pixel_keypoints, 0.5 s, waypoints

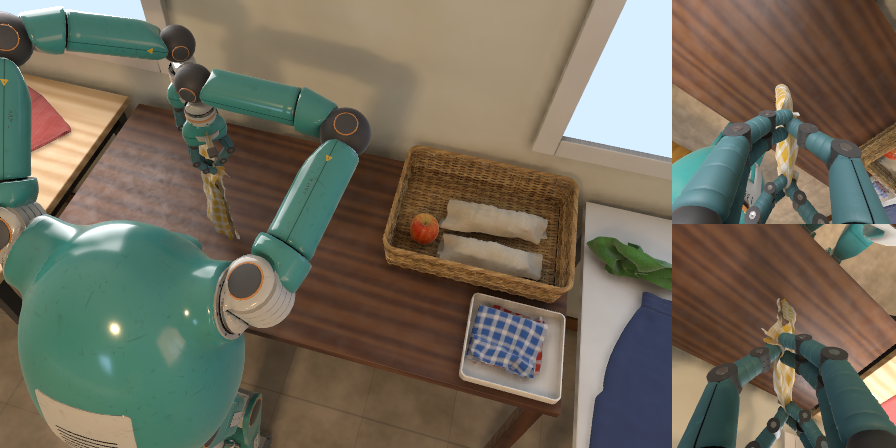R -270 -130 1271, -2 56 83, -92 31 -24, 0, tips 0 -12 145, 12 2 146, -12 2 146. L -317 -214 1327, -2 60 80, 92 -30 24, 0, tips 0 11 144, 12 1 145, -12 -2 146. Base. Camera 2050, 2 -58 -81

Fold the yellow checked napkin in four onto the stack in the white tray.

R389362481400416483392422481t500506498i500497498m500496498 L361311475375371478368375476t500496498i500501499m500504498 B500500500
